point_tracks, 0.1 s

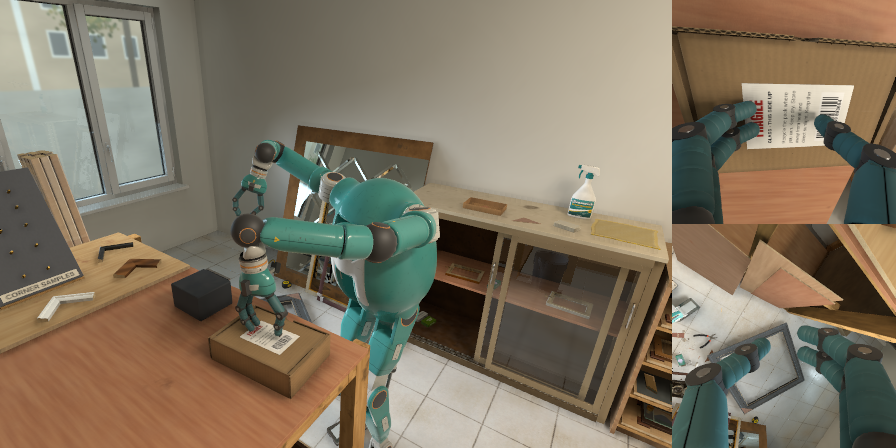R -335 -40 1429, -36 91 21, -93 -33 -18, 26, tips 0 -22 146, 12 21 147, -12 21 146. L -164 234 894, 9 94 33, 86 9 -50, 55, tips 0 39 145, 12 -34 146, -12 -32 146. Base. Camera 637, 2 -93 -38
0: (254.1, 181.8, 1.403)
1: (249.8, 214.3, 1.433)
2: (237.7, 210.1, 1.425)
3: (0.000, -0.022, 0.146)
4: (0.012, 0.021, 0.147)
5: (-0.012, 0.021, 0.146)
10: (255.6, 278.2, 0.855)
11: (276.4, 328.7, 0.875)
12: (251.2, 321.4, 0.912)
13: (0.000, 0.039, 0.145)
14: (0.012, -0.034, 0.146)
15: (-0.012, -0.032, 0.146)
base: (0.000, 0.000, 0.000)

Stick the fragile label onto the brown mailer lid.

0: (253.9, 181.9, 1.403)
1: (249.5, 214.4, 1.432)
2: (237.4, 210.2, 1.424)
5: (-0.012, 0.021, 0.147)
10: (252.2, 279.5, 0.861)
11: (274.9, 330.1, 0.879)
12: (246.7, 321.7, 0.922)
14: (0.012, -0.042, 0.147)
15: (-0.012, -0.046, 0.148)
